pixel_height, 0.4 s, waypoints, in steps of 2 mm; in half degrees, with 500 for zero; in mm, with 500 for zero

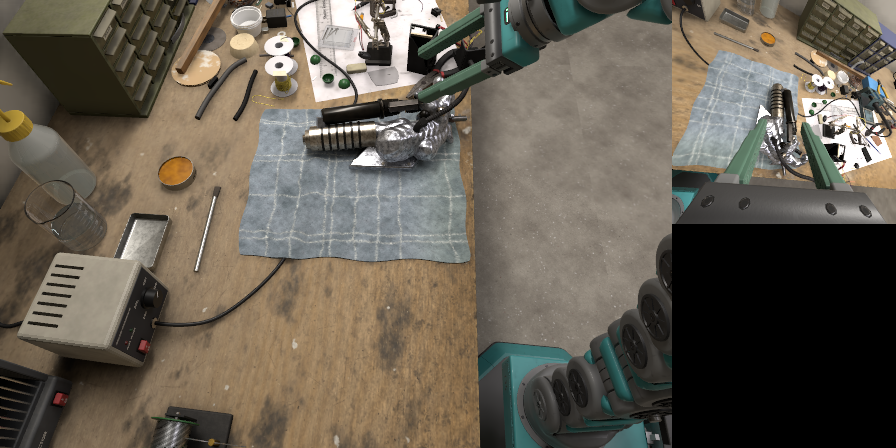R 86 416 453, -63 72 28, 5 -32 95, 50. Camera 1504, -7 87 49, 100 8 0

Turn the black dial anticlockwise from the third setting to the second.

R328126538481505510500
